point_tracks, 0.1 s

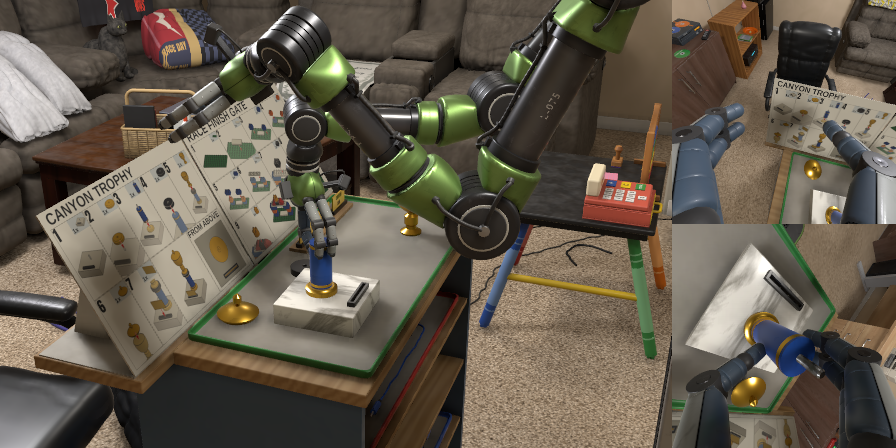R -30 48 1575, 22 97 -8, 35 -15 -93, 38, tips 0 -28 145, 12 28 146, -12 26 146. L -217 -156 1290, -79 46 39, 20 -41 89, 87, tips 0 53 146, 12 -51 147, -12 -52 147. Base. Camera 1614, -1 -91 -41
0: (303.7, 184.4, 1.584)
1: (312.8, 252.0, 1.601)
2: (323.6, 247.9, 1.548)
3: (0.000, -0.028, 0.145)
4: (0.012, 0.028, 0.146)
5: (-0.012, 0.026, 0.146)
10: (248.2, 72.2, 1.242)
11: (198.4, 105.2, 1.337)
12: (172.2, 127.2, 1.242)
13: (0.000, 0.053, 0.146)
14: (0.012, -0.051, 0.147)
15: (-0.012, -0.052, 0.147)
base: (0.000, 0.000, 0.000)

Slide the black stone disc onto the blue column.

0: (324.7, 182.8, 1.587)
1: (321.7, 250.7, 1.595)
2: (317.5, 248.4, 1.552)
3: (0.000, -0.008, 0.138)
4: (0.012, 0.011, 0.142)
5: (-0.012, 0.012, 0.142)
10: (248.6, 72.1, 1.242)
11: (198.7, 105.2, 1.337)
12: (172.5, 127.2, 1.241)
14: (0.012, -0.052, 0.147)
